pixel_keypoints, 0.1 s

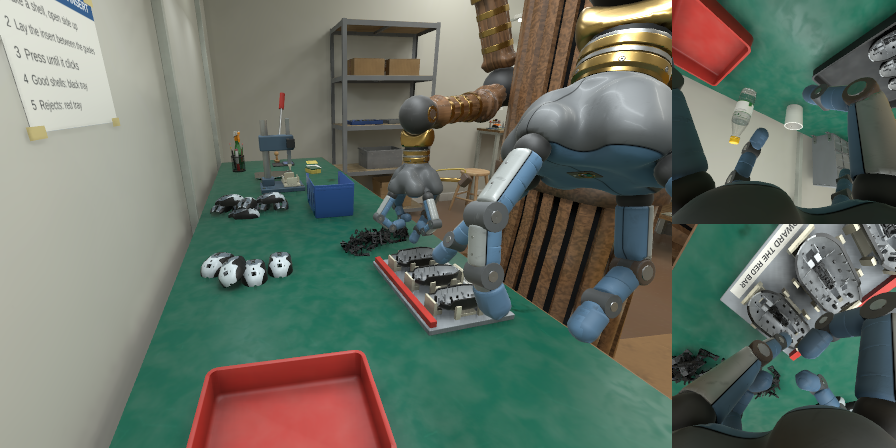R 189 31 804, 3 96 29, -96 11 -25, 14, tips 0 1 179, 34 0 132, 0 34 133, -34 0 132. L 163 66 257, -30 95 1, 91 29 29, 72, tips 0 46 179, 146 0 158, 0 -46 179, -146 0 158. Camera 401, -1 -94 -35

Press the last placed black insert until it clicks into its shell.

R577450501584520504568523503t500500500i500500500m500500500r500500500 L752406501744641498663605503t500500500i499500501m500500500r500500500
